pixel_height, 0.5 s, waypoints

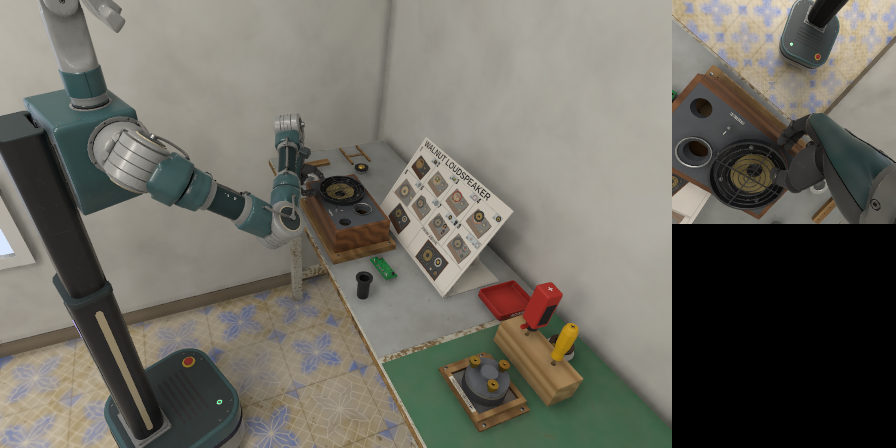R -36 750 1150, 69 65 34, -58 76 -28, 36, tips 15 22 125, 24 72 125, 7 72 125, -10 40 66, -22 40 59. Base. Camera 898, 2 62 79, 100 -3 0

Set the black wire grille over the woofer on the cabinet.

R317177172498529511501t500500500i500500500m500500500r500500500l500500500 B500500500
